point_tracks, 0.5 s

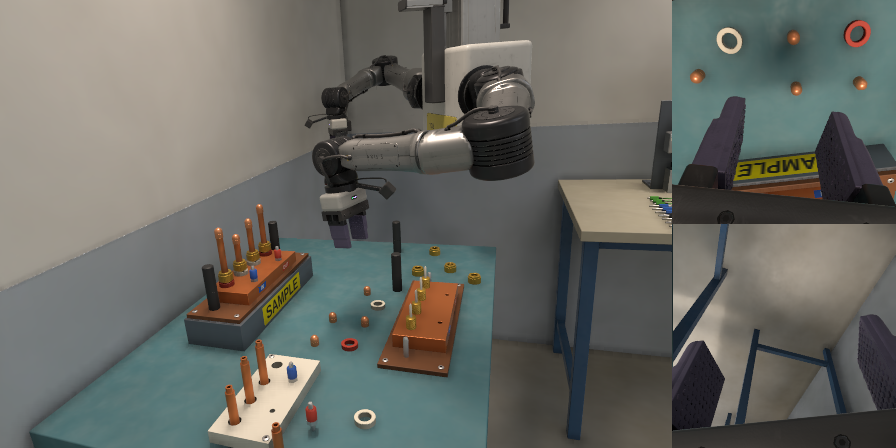R 11 -272 1658, 8 95 30, -18 -28 94, 94. L 31 29 976, 18 96 23, -60 29 -74, 51. Base. Camera 519, -8 -95 -30
0: (335.4, 112.7, 1.622)
1: (341.1, 149.0, 1.604)
2: (335.1, 145.0, 1.712)
10: (339.7, 180.9, 0.949)
11: (339.9, 242.1, 0.949)
12: (359.5, 231.5, 1.002)
base: (0.000, 0.000, 0.000)

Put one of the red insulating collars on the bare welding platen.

0: (335.4, 112.6, 1.622)
1: (341.1, 149.0, 1.604)
2: (335.1, 144.9, 1.712)
10: (360.9, 219.6, 0.832)
11: (355.4, 289.1, 0.832)
12: (387.1, 278.2, 0.866)
